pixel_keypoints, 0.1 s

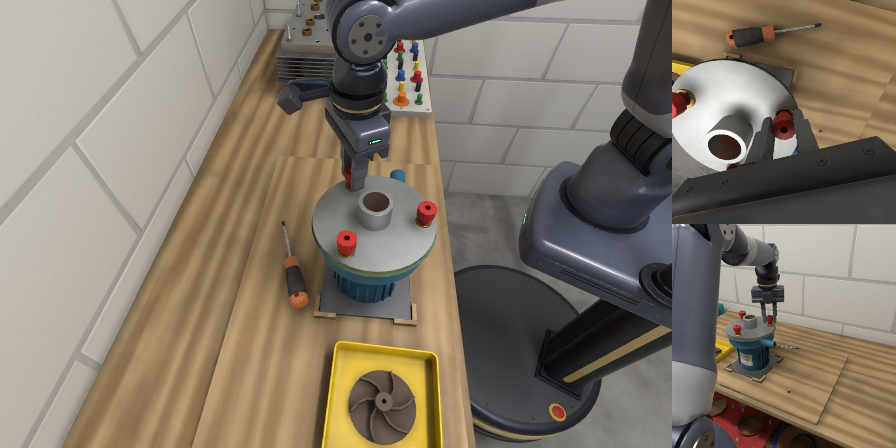R 26 -76 546, 0 62 78, -38 -73 57, 25. Base. Camera 596, 0 -62 -78

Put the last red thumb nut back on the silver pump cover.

R520326500529441501504413500
